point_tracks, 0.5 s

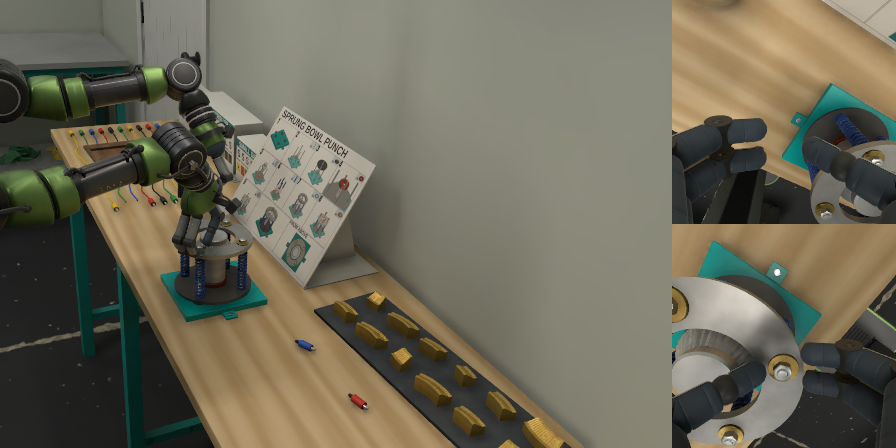R -257 50 1326, -8 89 44, -37 38 -85, 24, tips 0 -21 130, 12 20 130, -12 20 131. L -280 -74 1499, -9 89 44, 80 33 -51, 24, tips 0 21 129, 12 -20 131, -12 -19 130. Base. Camera 783, 9 -89 -44
0: (200.0, 191.4, 1.273)
1: (206.3, 244.4, 1.344)
2: (193.8, 254.0, 1.307)
3: (0.000, -0.021, 0.130)
4: (0.012, 0.020, 0.130)
5: (-0.012, 0.020, 0.131)
10: (205.2, 135.8, 1.446)
11: (212.3, 191.8, 1.488)
12: (197.9, 185.6, 1.511)
13: (0.000, 0.021, 0.129)
14: (0.012, -0.020, 0.131)
15: (-0.012, -0.019, 0.130)
base: (0.000, 0.000, 0.000)

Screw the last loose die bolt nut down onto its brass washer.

0: (200.4, 190.3, 1.277)
1: (197.7, 242.7, 1.347)
2: (203.2, 253.4, 1.311)
5: (-0.012, 0.021, 0.131)
10: (205.2, 135.8, 1.446)
11: (212.3, 191.8, 1.488)
12: (197.8, 185.6, 1.511)
14: (0.012, -0.020, 0.130)
15: (-0.012, -0.020, 0.130)
